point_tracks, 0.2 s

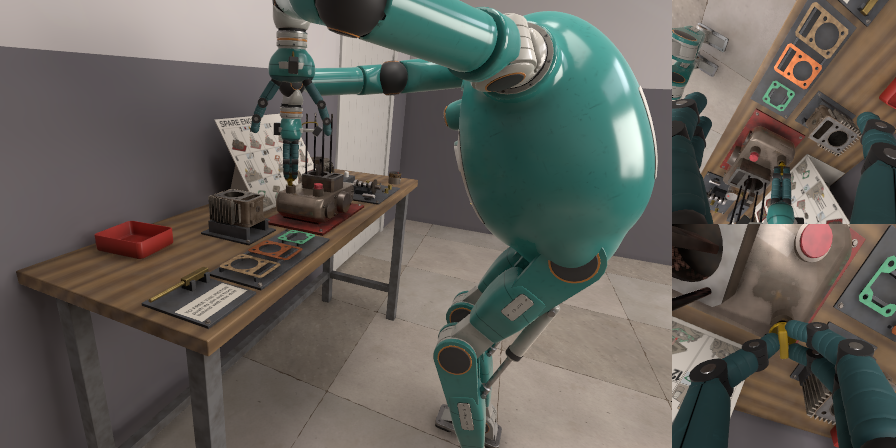R -126 -142 1119, -4 95 31, 10 32 -94, 3, tips 0 -11 145, 12 9 147, -12 9 147. L -91 -200 830, -4 94 34, -100 -1 -9, 126, tips 0 75 145, 12 -74 147, -12 -74 147. Base. Camera 1063, 4 -94 -33
0: (290.1, 127.3, 1.081)
1: (289.6, 170.8, 1.129)
2: (289.6, 172.4, 1.108)
3: (0.000, -0.011, 0.145)
4: (0.012, 0.009, 0.147)
5: (-0.012, 0.009, 0.147)
10: (291.0, 62.8, 0.789)
11: (254.8, 124.5, 0.823)
12: (326.4, 126.6, 0.837)
13: (0.000, 0.075, 0.145)
14: (0.012, -0.074, 0.147)
15: (-0.012, -0.074, 0.147)
base: (0.000, 0.000, 0.000)

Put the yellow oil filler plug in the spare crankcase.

0: (290.1, 129.5, 1.083)
1: (289.6, 173.0, 1.130)
2: (289.6, 174.5, 1.111)
3: (0.000, 0.001, 0.139)
4: (0.012, -0.001, 0.143)
5: (-0.012, -0.001, 0.143)
10: (291.0, 62.9, 0.789)
11: (254.8, 124.6, 0.823)
12: (326.3, 126.7, 0.837)
